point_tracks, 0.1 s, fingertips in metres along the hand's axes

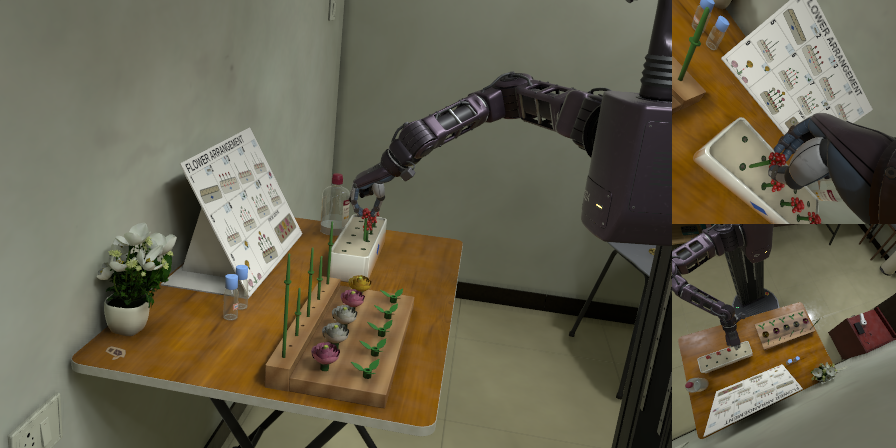R 68 -28 1594, -3 87 48, -98 -12 17, 14, tips 13 26 104, 20 53 105, 6 51 105, -8 36 47, -18 35 42. Base. Camera 616, 7 -95 -31
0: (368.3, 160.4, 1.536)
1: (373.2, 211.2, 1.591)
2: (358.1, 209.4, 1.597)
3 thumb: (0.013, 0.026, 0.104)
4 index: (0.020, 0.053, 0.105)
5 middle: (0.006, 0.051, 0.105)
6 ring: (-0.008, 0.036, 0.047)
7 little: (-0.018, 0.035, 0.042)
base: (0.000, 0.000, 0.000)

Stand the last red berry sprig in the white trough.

0: (368.2, 162.0, 1.536)
1: (370.1, 212.4, 1.592)
2: (361.0, 211.3, 1.596)
3 thumb: (0.014, 0.037, 0.101)
4 index: (0.019, 0.047, 0.103)
5 middle: (0.005, 0.047, 0.104)
